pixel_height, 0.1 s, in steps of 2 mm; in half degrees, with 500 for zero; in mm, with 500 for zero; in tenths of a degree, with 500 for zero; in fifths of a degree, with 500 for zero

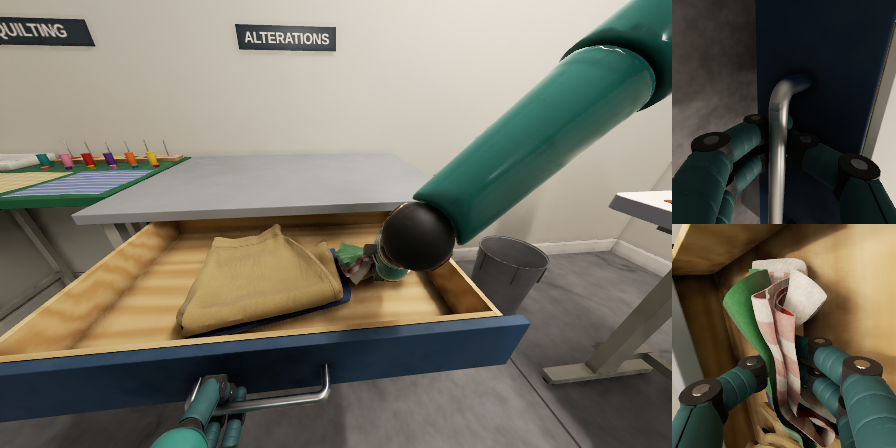R 95 284 373, 4 68 73, -4 73 -68, 3, tips 0 -11 146, 12 9 148, -12 9 148. L -130 314 138, -8 52 85, -4 -85 52, 0, tips 0 1 142, 12 -2 145, -12 -1 145. Base. Head -6 29. Camera 991, 0 48 88, 100 0 0

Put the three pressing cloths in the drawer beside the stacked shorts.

R386261350497494499497t500517492i500487494m500486494 L227398339500500500500t500481487i500515492m500517491
